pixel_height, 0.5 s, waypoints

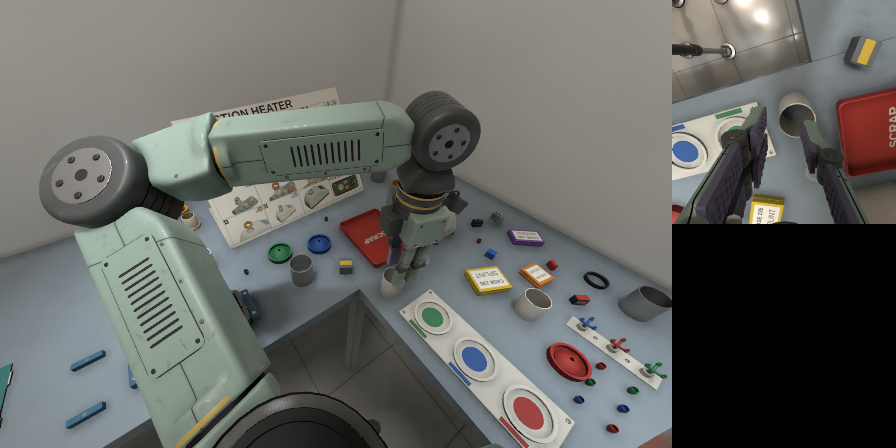R 113 364 279, -1 100 -1, -30 0 95, 30. Base. Camera 467, 0 68 73, 100 0 0

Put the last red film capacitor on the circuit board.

R495249103501520499500 B500500500
